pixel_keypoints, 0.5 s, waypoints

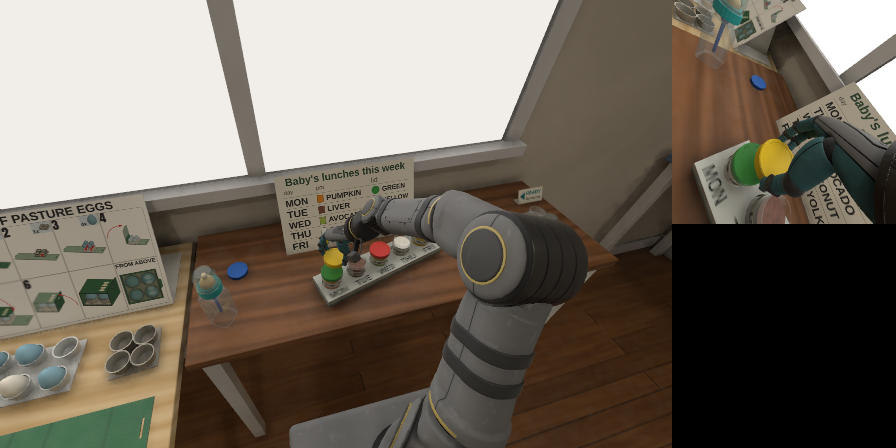R -2 82 760, 0 73 68, -79 -42 45, 49, tips 13 10 105, 21 72 105, 4 72 105. Base. Camera 698, 0 -73 -69

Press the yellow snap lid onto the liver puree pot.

R524494548530552548514536539t505543484i497475495m502476494 B500500500
